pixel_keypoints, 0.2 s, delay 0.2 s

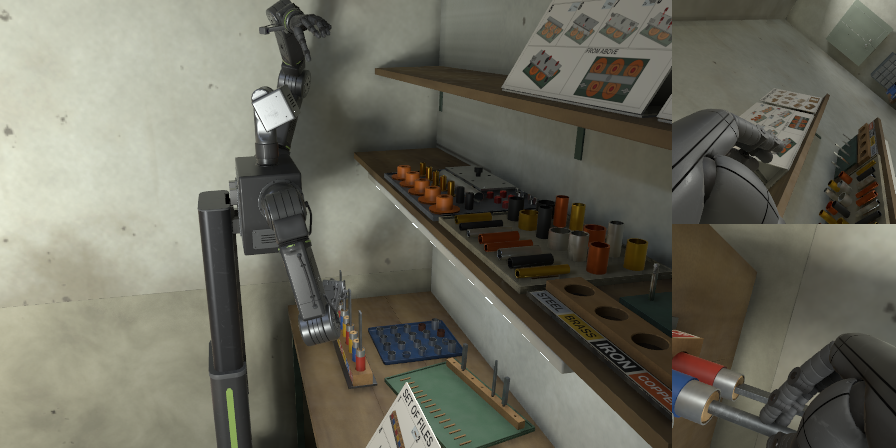R 20 250 1930, 60 31 74, -71 -23 67, 4, tips 5 27 104, 19 40 104, 6 47 106, -9 36 47, -18 35 43. L -57 -455 1447, 41 89 -18, -33 33 88, 81, tips 13 10 103, 18 -89 104, 3 -90 105, -11 -90 102, -24 -88 86. Base. Camera 1816, -2 -95 -32

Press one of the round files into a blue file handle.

R480580492507595488499590494t504493500i500514500m500509499r500500502l500499503 L458177500472252500483216500 B500500500
